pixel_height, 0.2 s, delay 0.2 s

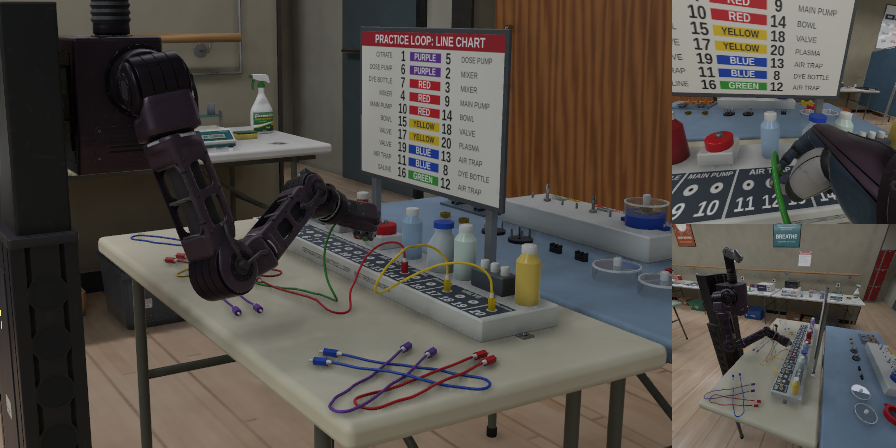R 55 418 1739, 10 75 66, 98 -18 5, 0, tips 13 30 104, 14 49 105, 5 38 52, -9 36 47, -18 35 43. Base. Camera 526, 0 22 97, 100 0 0

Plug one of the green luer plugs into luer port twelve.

R381245081501519514501t503519492i503482492m500500501r500500500l501499500 B500500500
